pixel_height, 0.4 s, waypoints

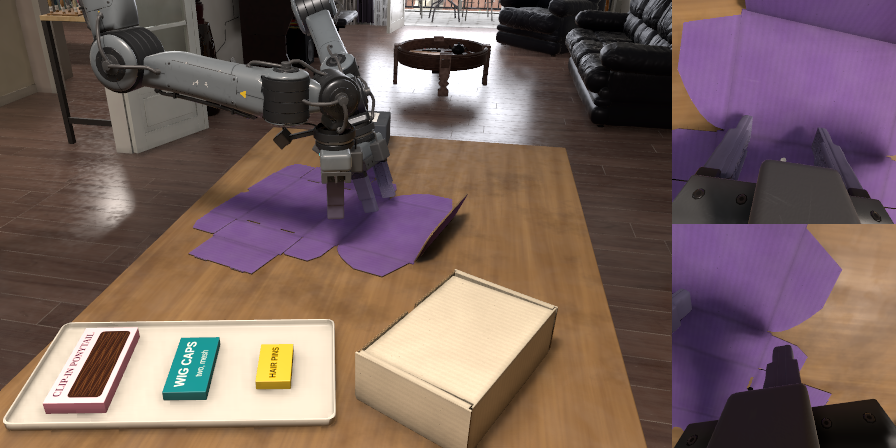R -5 469 951, 0 100 0, 5 0 -100, 0. L 82 515 1100, 31 93 -18, -49 0 -87, 70. Base. Camera 552, 0 46 89, 100 1 0

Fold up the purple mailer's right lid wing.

R347221074500534500500 L393209011501500502500 B500500500
